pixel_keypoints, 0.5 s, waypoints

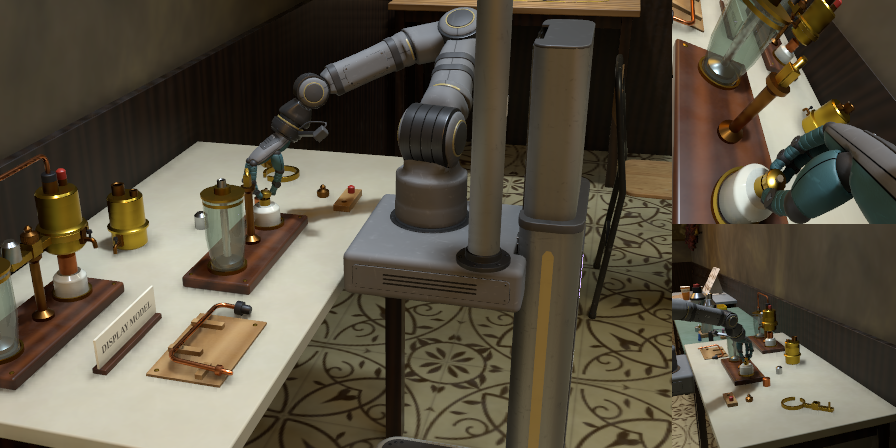R -138 -65 1757, 2 92 40, -93 16 -32, 15, tips 13 27 104, 20 55 105, 6 54 104. Base. Camera 733, -3 -92 -40

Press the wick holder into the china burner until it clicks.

R425354497434441496424443499t501513496i499490497m499492497 B500500500
